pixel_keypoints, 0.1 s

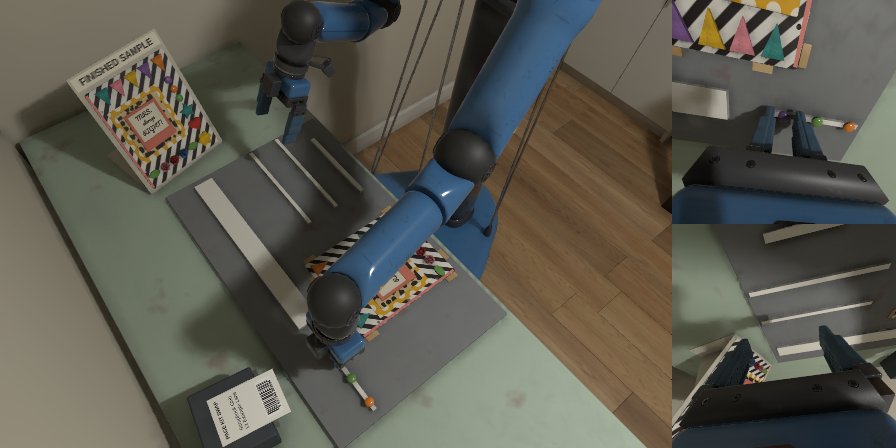R -128 -214 1044, -29 69 66, 60 68 -44, 94. L -1 225 869, 1 54 84, 60 67 -43, 27. Base. Camera 1692, 0 -54 -84

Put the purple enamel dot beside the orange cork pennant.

R452273500 L498655508506706507491675507 B500500500
